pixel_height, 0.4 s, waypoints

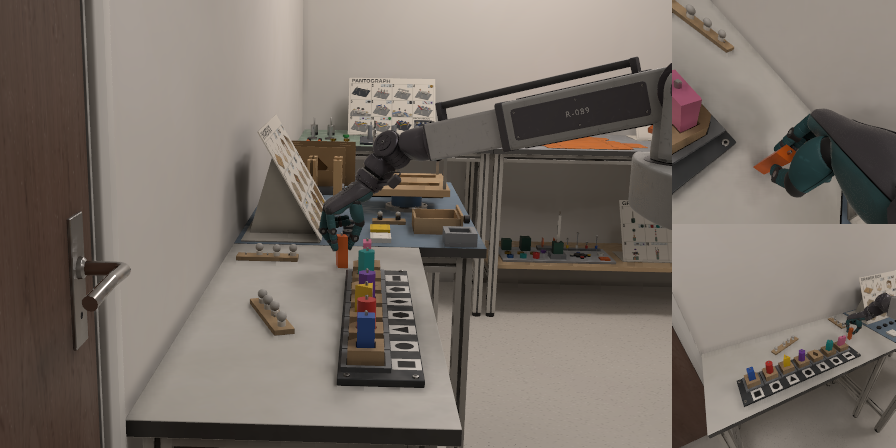R 18 453 1846, 0 100 1, -98 0 -17, 15, tips 15 32 121, 24 62 123, 6 62 123, -8 30 75, -17 31 66. Base. Camera 504, 0 22 98, 100 -2 0

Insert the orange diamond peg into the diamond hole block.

R341235069500498500485t501517494i498490498m499489496r500498494l501499493 B500500500
